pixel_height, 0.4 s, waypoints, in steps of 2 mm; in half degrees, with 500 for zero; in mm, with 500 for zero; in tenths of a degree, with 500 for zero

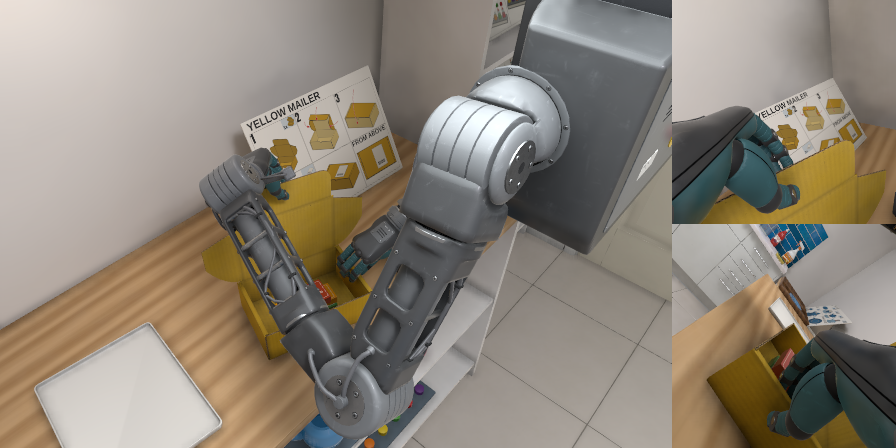R 37 860 778, -41 91 7, -68 -26 -68, 21, tips 16 27 124, 21 61 126, 4 63 125, -12 64 122. L -109 643 802, 35 87 35, 27 26 -93, 18, tips 15 -30 124, 21 -63 125, 4 -61 125, -13 -62 121. Base. Camera 1794, -1 68 74, 100 1 0

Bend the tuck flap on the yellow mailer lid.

R356272467500500500488t499507500i500497499m500492500r500491500 L281186576500500500486t500492500i500508500m500508500r500508500 B500500500
